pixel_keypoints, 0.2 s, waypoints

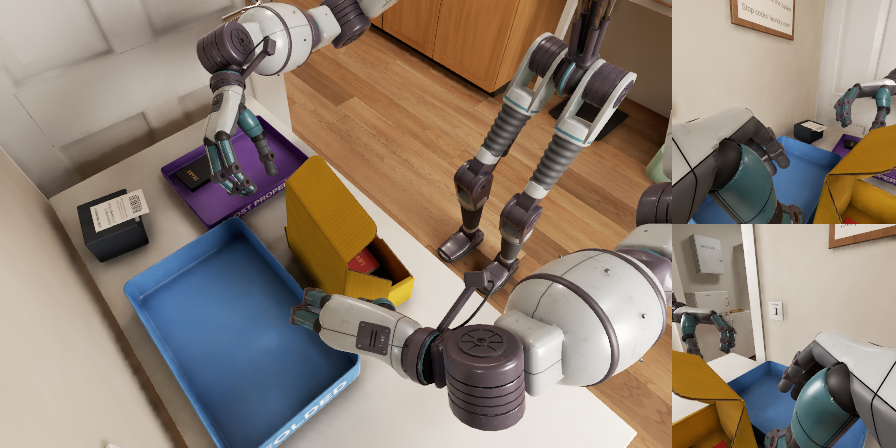R -144 -88 823, 47 82 32, -48 54 -69, 50, tips 21 22 153, 29 93 155, 6 93 155. L 6 119 671, -19 -3 98, 97 13 19, 50, tips 21 -23 153, 30 -93 154, 5 -94 154. Base. Camera 834, -4 -59 -81

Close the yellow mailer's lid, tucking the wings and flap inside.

R397353505443425507419454503t500501500m500500500 L523629529527608525480601524t500500500i500500500m500500500 B500500500
